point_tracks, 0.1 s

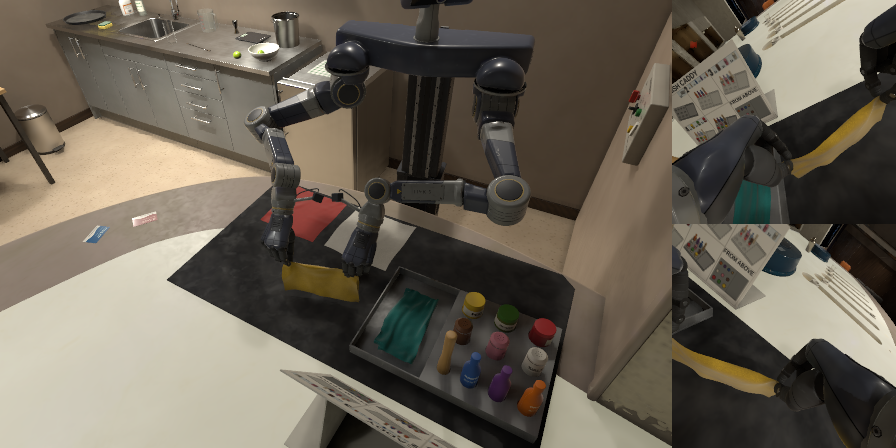R -132 103 1170, 14 77 62, -35 62 -70, 0, tips 15 38 123, 17 53 124, 7 45 63, -10 43 56, -22 42 51. L 37 131 1127, -8 72 69, 38 -62 69, 0, tips 13 -37 124, 17 -51 124, 7 -45 63, -10 -43 56, -22 -42 51. Base. Camera 989, -4 -74 -67
0: (277.9, 227.1, 1.096)
1: (289.2, 257.5, 1.177)
2: (286.1, 262.5, 1.163)
3: (0.015, 0.038, 0.123)
4: (0.017, 0.053, 0.124)
5: (0.007, 0.045, 0.063)
6: (-0.010, 0.043, 0.056)
7: (-0.022, 0.042, 0.051)
10: (353.6, 241.1, 1.044)
11: (350.2, 269.2, 1.134)
12: (347.5, 274.4, 1.120)
13: (0.013, -0.037, 0.124)
14: (0.017, -0.051, 0.124)
15: (0.007, -0.045, 0.063)
16: (-0.010, -0.043, 0.056)
17: (-0.022, -0.042, 0.051)
base: (0.000, 0.000, 0.000)

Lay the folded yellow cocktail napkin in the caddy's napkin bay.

0: (278.0, 228.7, 1.090)
1: (289.2, 259.1, 1.172)
2: (286.4, 264.1, 1.158)
3: (0.016, 0.044, 0.121)
4: (0.017, 0.049, 0.123)
10: (355.2, 239.4, 1.047)
11: (351.5, 267.8, 1.136)
12: (349.2, 273.1, 1.122)
13: (0.016, -0.043, 0.122)
14: (0.018, -0.046, 0.122)
17: (-0.022, -0.042, 0.052)
